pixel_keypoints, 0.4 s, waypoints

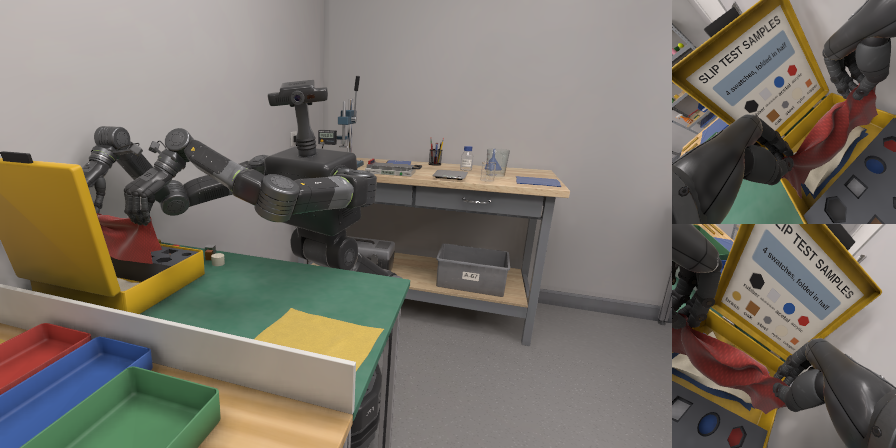R -666 -32 1151, -4 97 23, -31 20 -93, 0, tips 17 37 123, 23 52 126, 3 52 125, -13 47 122, -27 49 109. L -512 -14 1102, -17 94 31, 59 -15 79, 0, tips 15 -40 123, 21 -54 126, 4 -52 124, -12 -47 122, -28 -49 109. Base. Camera 1307, 2 -96 -29

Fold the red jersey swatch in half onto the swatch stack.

R254428507260492503256494510t500516494i498488495m501494497r500500500l500500500 L306437506308502506301503506t502483493i499513495m500503499r500499500l500499500 B500500500
